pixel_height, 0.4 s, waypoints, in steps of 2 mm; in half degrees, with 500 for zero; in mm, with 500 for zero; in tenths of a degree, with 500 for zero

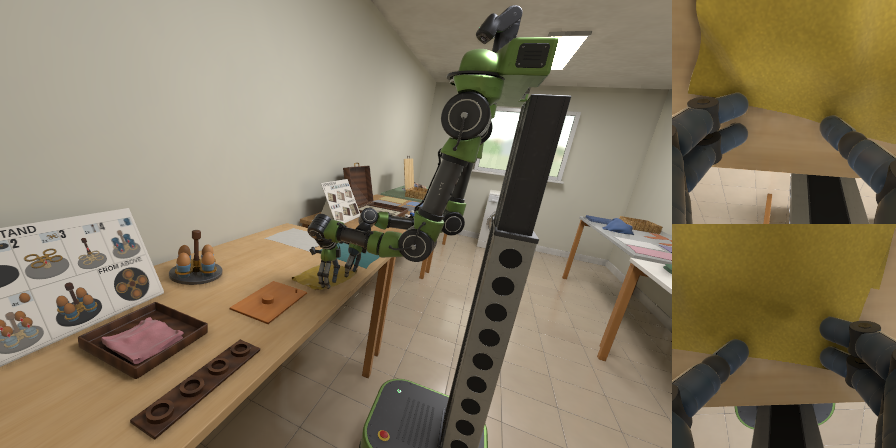R 118 534 1252, -12 99 9, 38 -4 93, 49, tips 0 -34 146, 12 32 147, -12 33 147. L 36 535 1126, 10 99 -10, 48 4 88, 49, tips 0 34 146, 12 -32 147, -12 -33 147. Base. Camera 1381, 3 26 97, 99 -11 0

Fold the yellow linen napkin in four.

R348271419500500500501t500501500i500500500m500500500 L329283419500500500501t500500500i500500500m500500500 B500500500
